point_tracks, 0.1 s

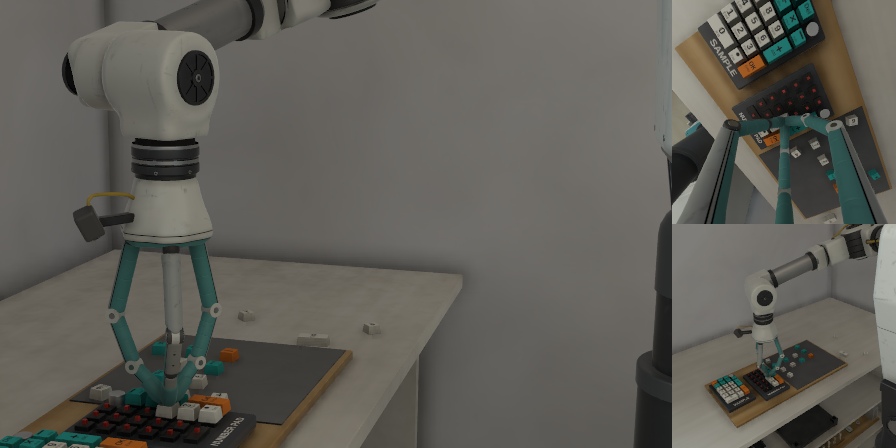R -155 156 984, -2 98 19, -27 -19 94, 0, tips 0 -3 199, 4 4 199, -4 4 199. Base. Camera 399, 1 -98 -20
0: (165.7, 265.3, 0.960)
1: (168.5, 395.7, 0.974)
2: (165.8, 388.3, 0.993)
3: (0.000, -0.003, 0.199)
4: (0.004, 0.004, 0.199)
5: (-0.004, 0.004, 0.199)
base: (0.000, 0.000, 0.000)

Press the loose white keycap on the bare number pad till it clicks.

0: (146.6, 252.0, 0.983)
1: (148.3, 379.8, 0.996)
2: (150.2, 372.7, 1.016)
3: (0.000, -0.003, 0.197)
4: (0.001, 0.000, 0.196)
5: (-0.001, 0.000, 0.196)
